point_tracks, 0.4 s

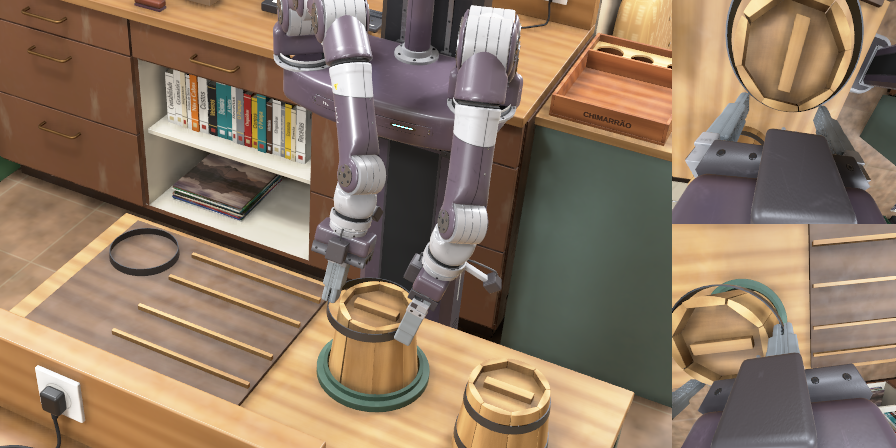R -7 118 1880, -22 89 40, -92 -33 23, 2. L 132 156 1836, -29 71 64, 38 -53 76, 94. Base. Camera 2149, 3 -81 -59
0: (346.5, 229.7, 1.832)
1: (336.9, 293.9, 1.878)
2: (325.0, 289.5, 1.883)
10: (438.7, 267.2, 1.759)
11: (424.6, 296.5, 1.879)
12: (402.3, 336.9, 1.793)
base: (0.000, 0.000, 0.000)

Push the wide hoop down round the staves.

0: (346.5, 229.7, 1.832)
1: (340.6, 295.4, 1.877)
2: (320.8, 287.8, 1.885)
10: (436.6, 266.7, 1.760)
11: (422.6, 296.0, 1.881)
12: (400.2, 336.4, 1.794)
